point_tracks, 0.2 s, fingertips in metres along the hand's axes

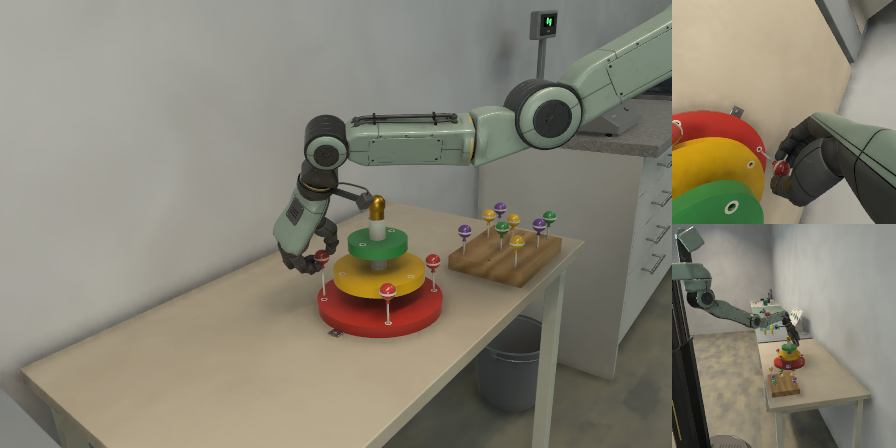R -29 60 1068, 31 44 84, -78 63 -4, 21, tips 20 36 148, 31 77 149, 8 77 149, -14 52 67. Camera 547, -6 -94 -35
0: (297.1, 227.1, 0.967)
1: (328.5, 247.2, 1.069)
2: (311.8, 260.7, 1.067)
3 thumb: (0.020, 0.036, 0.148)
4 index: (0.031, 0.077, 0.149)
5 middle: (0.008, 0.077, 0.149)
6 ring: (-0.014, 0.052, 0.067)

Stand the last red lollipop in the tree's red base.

0: (297.2, 230.8, 0.970)
1: (325.5, 253.0, 1.072)
2: (314.8, 261.7, 1.071)
3 thumb: (0.021, 0.047, 0.145)
4 index: (0.029, 0.071, 0.148)
5 middle: (0.008, 0.071, 0.147)
